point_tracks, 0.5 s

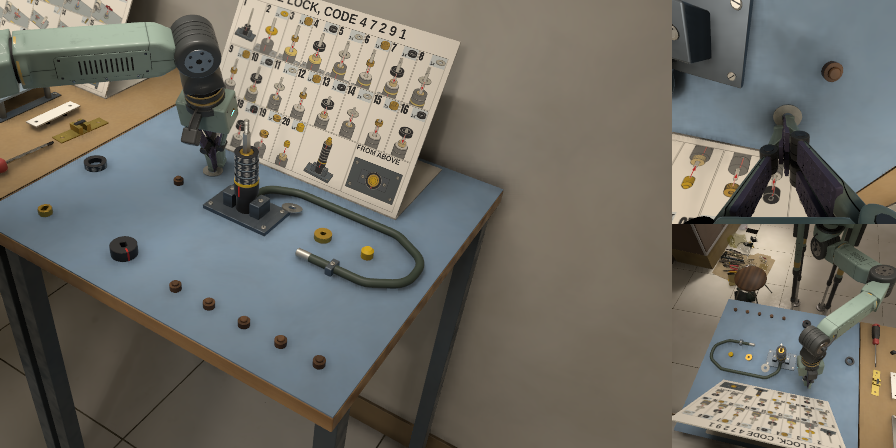R -208 -117 1201, 0 59 81, -97 -21 14, 0. Base. Camera 679, 8 -79 -61
0: (206.8, 107.2, 1.103)
1: (222.2, 157.6, 1.199)
2: (211.5, 155.4, 1.202)
base: (0.000, 0.000, 0.000)

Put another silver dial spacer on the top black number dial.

0: (196.9, 120.2, 1.074)
1: (213.6, 170.7, 1.170)
2: (202.6, 168.4, 1.173)
